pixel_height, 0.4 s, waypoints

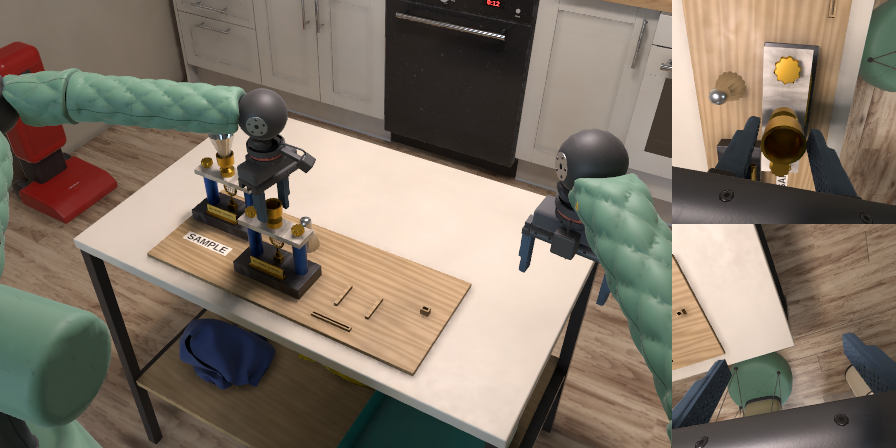R 312 740 742, 0 100 0, 80 0 -60, 110. L -149 837 1048, 0 100 -1, -67 -1 -75, 47. Camera 1013, -2 64 77, 100 3 0

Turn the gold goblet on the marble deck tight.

R562277273 L272207176501402500500
